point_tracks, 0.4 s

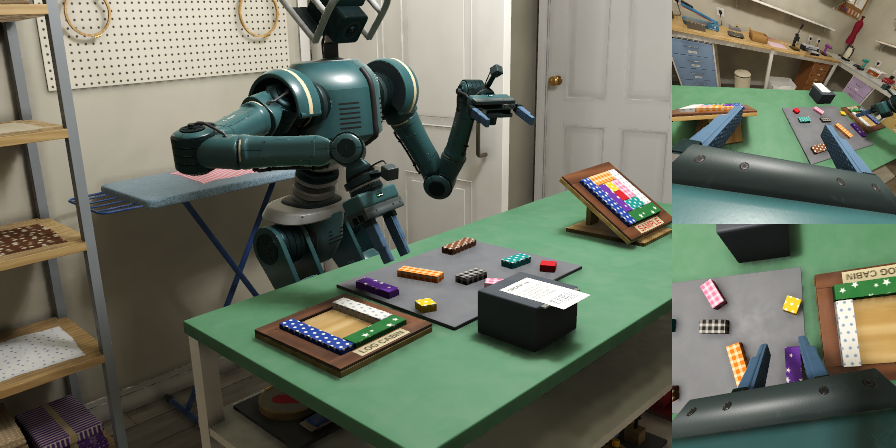R 108 52 1228, 41 91 -6, -65 25 -72, 40. L 419 -252 1632, 26 51 -82, -96 8 -26, 110. Base. Camera 481, -5 -96 -27
0: (367.0, 192.1, 1.235)
1: (403.4, 247.0, 1.250)
2: (384.1, 256.2, 1.207)
10: (485.2, 102.0, 1.731)
11: (483.0, 120.7, 1.615)
12: (530.8, 118.6, 1.649)
base: (0.000, 0.000, 0.000)

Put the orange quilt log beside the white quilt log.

0: (389.9, 194.0, 1.315)
1: (423.3, 244.9, 1.338)
2: (409.0, 253.8, 1.290)
10: (485.2, 101.9, 1.731)
11: (483.0, 120.7, 1.615)
12: (530.8, 118.6, 1.649)
